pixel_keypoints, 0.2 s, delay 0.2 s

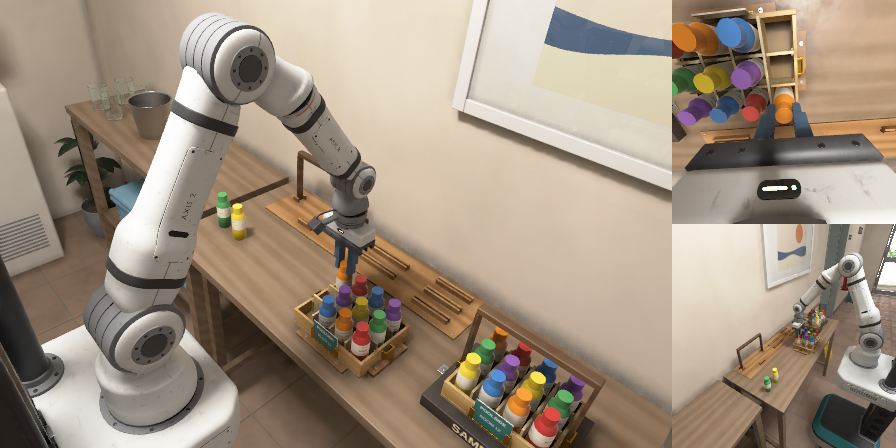R 21 91 1053, -6 81 58, -70 -45 56, 23. Base. Camera 793, 6 -81 -58

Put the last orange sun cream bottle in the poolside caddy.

R511501506517577502498557510
